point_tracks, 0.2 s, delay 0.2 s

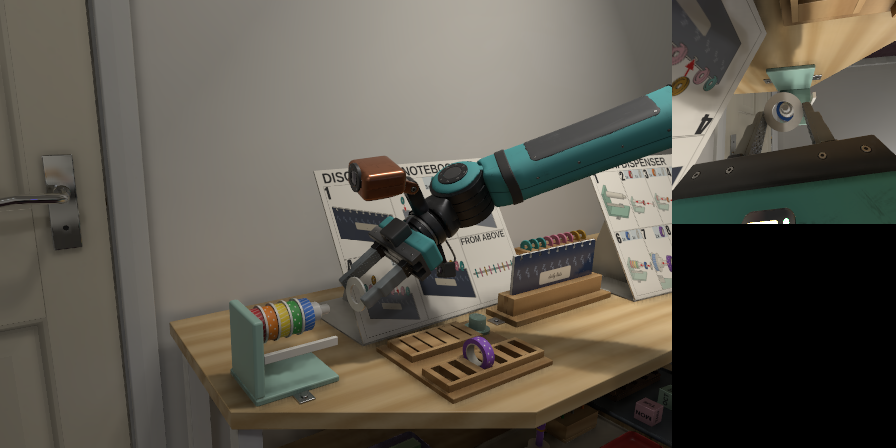R 34 97 756, -74 64 -19, 51 35 -79, 50. Base. Camera 371, 0 -97 -22
0: (414.8, 235.8, 0.779)
1: (345.4, 277.6, 0.784)
2: (371.0, 298.9, 0.728)
base: (0.000, 0.000, 0.000)

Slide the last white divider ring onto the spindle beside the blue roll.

0: (402.0, 242.5, 0.769)
1: (331.7, 284.3, 0.773)
2: (355.3, 306.4, 0.721)
